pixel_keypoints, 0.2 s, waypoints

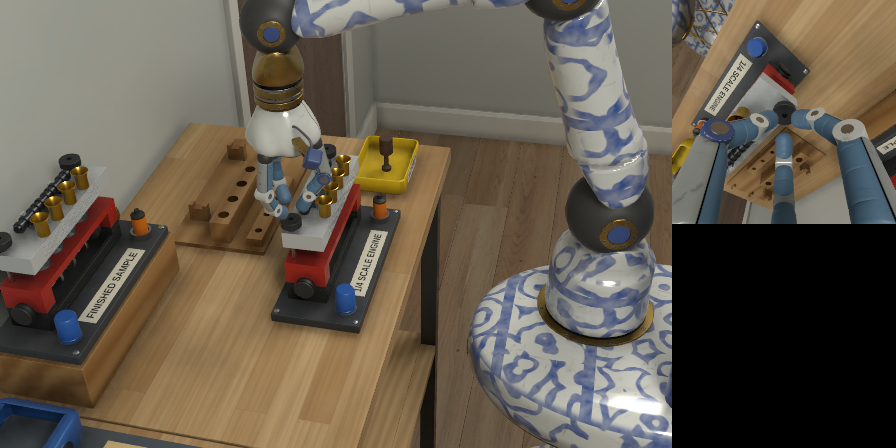R -60 -29 1221, 5 80 60, -100 0 9, 17, tips 0 -15 147, 14 8 147, -15 8 146. Base. Camera 872, -5 -80 -60

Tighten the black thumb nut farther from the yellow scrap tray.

R445352503461471504446471502t500510495i488493493m512493494
